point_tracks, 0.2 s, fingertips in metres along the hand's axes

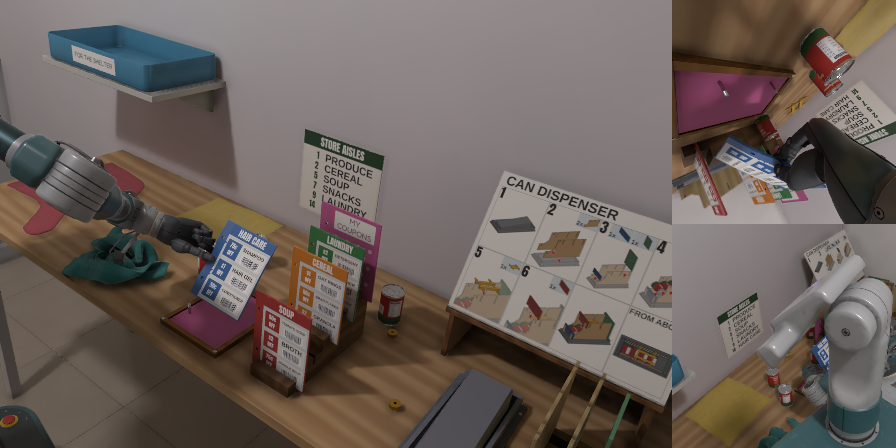R -275 76 1303, 82 39 -43, 40 16 90, 0, tips 15 37 124, 24 50 126, 6 52 125, -10 42 57, -22 41 51. Base. Camera 861, 10 -88 -47
0: (174.1, 235.7, 1.354)
1: (209.1, 256.7, 1.293)
2: (214.3, 257.6, 1.312)
3 thumb: (0.015, 0.037, 0.124)
4 index: (0.024, 0.050, 0.126)
5 middle: (0.006, 0.052, 0.125)
6 ring: (-0.010, 0.042, 0.057)
7 little: (-0.022, 0.041, 0.051)
base: (0.000, 0.000, 0.000)

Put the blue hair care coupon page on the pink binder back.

0: (171.3, 236.8, 1.360)
1: (207.6, 259.4, 1.307)
2: (211.0, 262.4, 1.325)
3 thumb: (0.017, 0.052, 0.119)
4 index: (0.022, 0.043, 0.123)
5 middle: (0.006, 0.046, 0.122)
6 ring: (-0.011, 0.042, 0.056)
7 little: (-0.021, 0.041, 0.052)
